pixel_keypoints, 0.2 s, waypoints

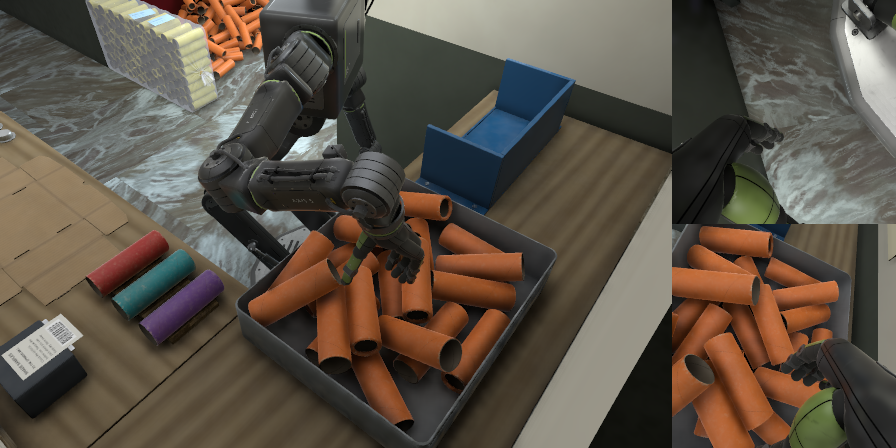R 56 75 823, -32 75 58, 78 -13 61, 79, tips 15 0 124, 21 94 125, 4 94 125, -12 95 122, -27 92 108. L 75 -130 1996, -61 29 74, -74 -53 -40, 96, tips 15 12 123, 21 -106 124, 4 -106 125, -13 -107 122, -28 -104 102. Base. Camera 1685, -1 -70 -71

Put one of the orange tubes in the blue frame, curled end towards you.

R524465538492582514530546530t500500500i500500500m500500500r500500500l499503499 L539432500t500500500 B500500501
